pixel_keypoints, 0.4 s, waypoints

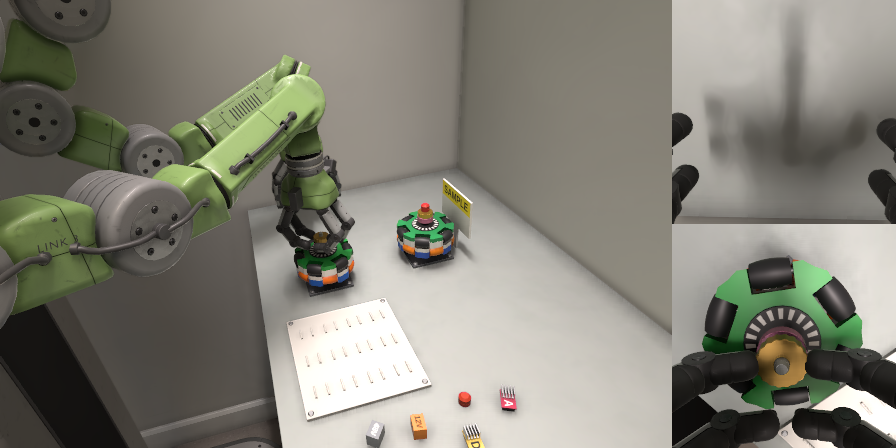R -33 41 774, 10 86 51, 90 14 -41, 23, tips 19 -20 130, 18 19 130, -18 12 128, -18 -11 127. L -65 -69 984, 10 85 51, -97 21 -16, 113, tips 18 65 147, 18 -65 147, -18 -65 147, -18 65 146. Base. Camera 513, -10 -85 -51

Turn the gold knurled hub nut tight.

R467439514474523516478534510t500507498i500491496m500498499r500502499 L463378500440462500500445501t500500500i500500500m500500500r500501500 B500500500
